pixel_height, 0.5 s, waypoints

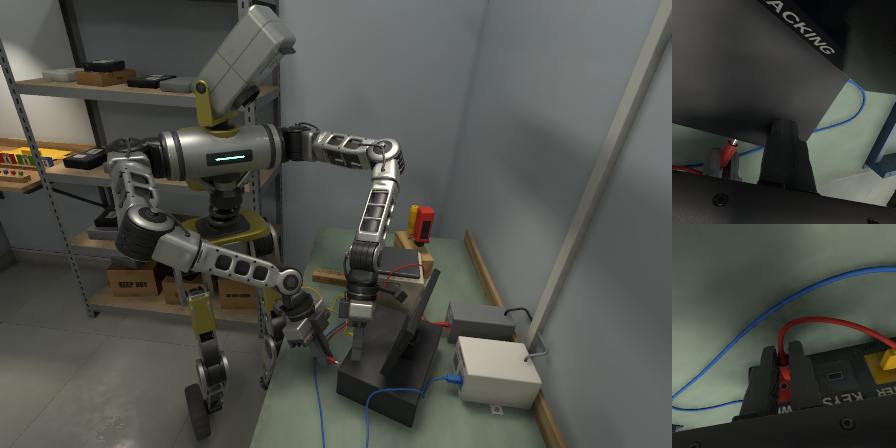R 11 665 594, 45 86 -22, 44 -1 90, 10. L 76 607 555, -4 90 -44, -10 -44 -89, 0. Base. Camera 697, 3 47 88, 100 -5 0

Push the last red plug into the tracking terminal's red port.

R325357031500500500490 L353357070503500500500 B500500500
